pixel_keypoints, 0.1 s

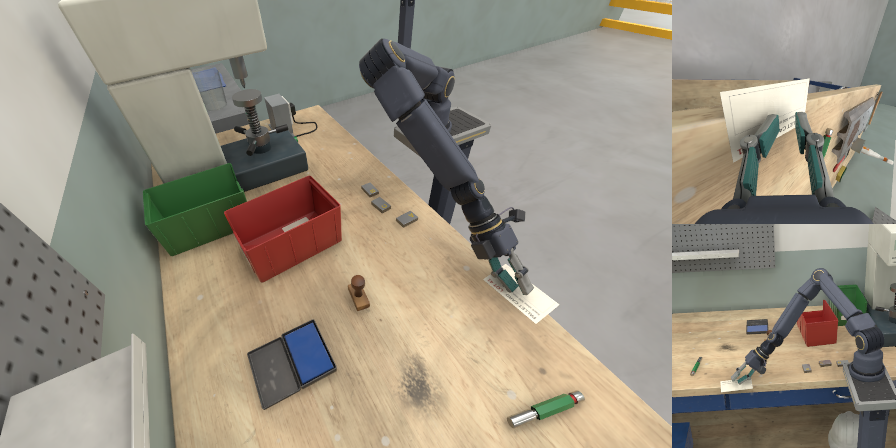R 381 129 645, 49 87 8, 38 -13 -92, 28. Camera 596, -7 -70 -71

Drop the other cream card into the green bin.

R656504484673581472692581479
